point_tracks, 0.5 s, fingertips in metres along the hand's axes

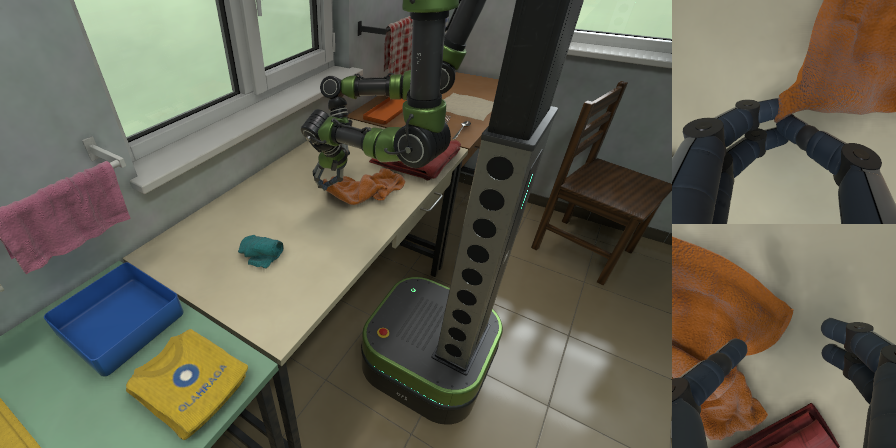R 0 -252 1467, -12 71 69, -51 -64 58, 60, tips 0 -39 145, 12 38 147, -12 39 147. L -35 -129 1331, -23 64 73, 97 7 24, 0, tips 0 3 141, 12 -8 145, -12 -2 143. Base. Camera 979, -3 -78 -62
0: (339.1, 124.8, 1.384)
1: (340.8, 160.0, 1.444)
2: (329.5, 148.0, 1.490)
3 thumb: (0.000, -0.039, 0.145)
4 index: (0.012, 0.038, 0.147)
5 middle: (-0.012, 0.039, 0.147)
10: (332.4, 156.2, 1.243)
11: (327.3, 184.2, 1.333)
12: (321.4, 183.6, 1.328)
13 thumb: (0.000, 0.003, 0.141)
14 index: (0.012, -0.008, 0.145)
15 middle: (-0.012, -0.002, 0.143)
base: (0.000, 0.000, 0.000)

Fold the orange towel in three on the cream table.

0: (339.2, 133.3, 1.404)
1: (340.8, 167.7, 1.464)
2: (329.7, 155.6, 1.510)
3 thumb: (0.000, -0.040, 0.145)
10: (332.3, 155.9, 1.242)
11: (327.2, 183.8, 1.332)
12: (321.3, 183.3, 1.327)
13 thumb: (0.000, -0.014, 0.131)
14 index: (0.012, 0.009, 0.136)
15 middle: (-0.012, 0.009, 0.137)
